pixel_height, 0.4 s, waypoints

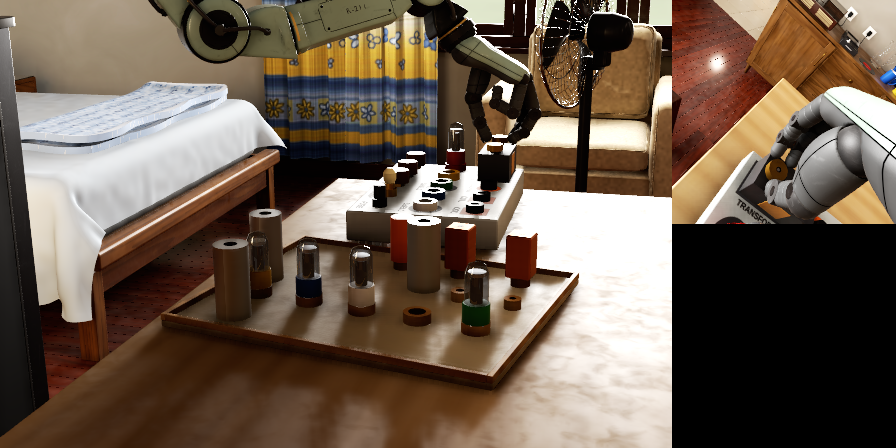R 264 319 1601, 1 100 -1, 98 -1 -18, 25, tips 19 34 148, 31 78 150, 7 78 149, -13 52 68. Camera 433, -1 28 96, 100 2 0

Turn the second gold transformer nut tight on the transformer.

R499132113501443501503t500500500i500502500m501502501r500497510
